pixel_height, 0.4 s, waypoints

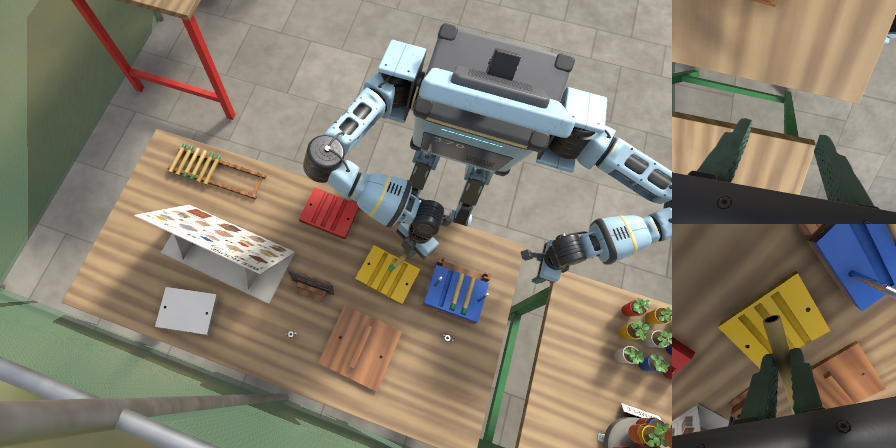R 171 1349 388, -14 98 -16, 65 -3 -76, 14. L 573 1426 351, -1 100 0, 34 0 94, 62. Base. Camera 1540, -3 94 33, 100 3 0

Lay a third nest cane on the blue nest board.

R447268191503453502486 L538269114500500500500 B500500500
